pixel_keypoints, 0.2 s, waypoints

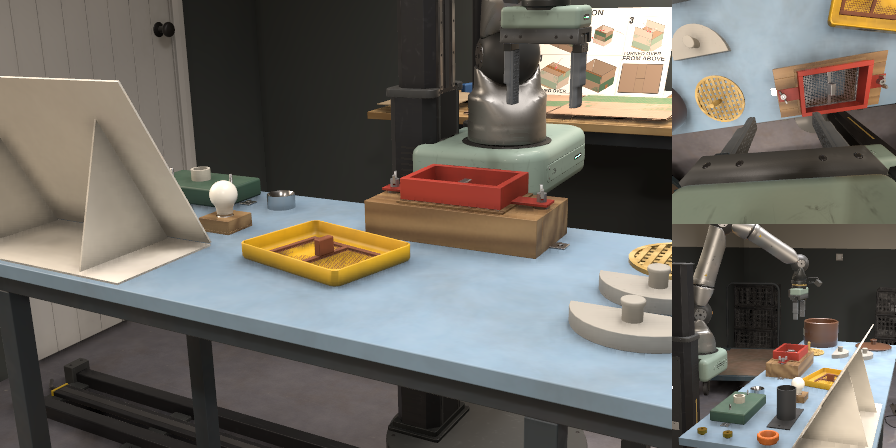R 284 -174 1190, 4 96 28, -80 -13 58, 80. Base. Camera 385, -4 -96 -28

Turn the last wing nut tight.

done
